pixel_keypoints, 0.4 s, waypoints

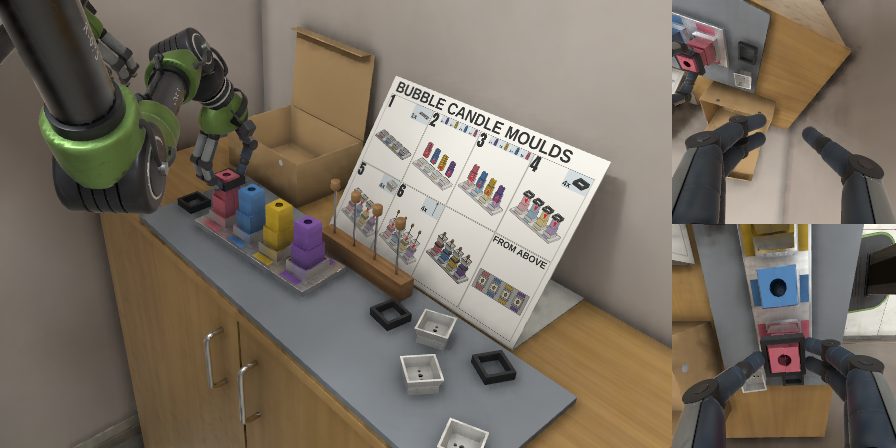R -191 -87 1172, -3 85 53, -70 36 -61, 41, tips 0 -29 145, 12 29 146, -12 29 146. L -387 -267 1170, 31 51 80, -83 -27 49, 39, tips 0 29 146, 12 -27 146, -12 -27 147. Base. Camera 678, 3 -84 -54

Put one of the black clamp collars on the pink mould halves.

R388350512402436507382449515t500509498i500491498m500492498 L238196500t500500500i500500500m500500500 B500500500
